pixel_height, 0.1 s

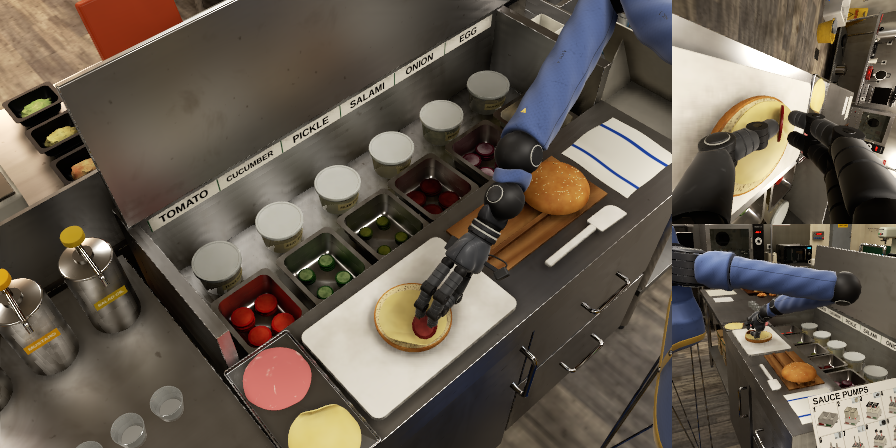R 107 1189 744, -55 61 -57, -43 -79 -44, 11, tips 0 -18 177, 15 15 178, -15 16 178. Base. Camera 1369, -5 77 64, 100 7 0

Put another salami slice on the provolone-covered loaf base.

R436308181500500500505t500498500i500504500m500503500 B500500500
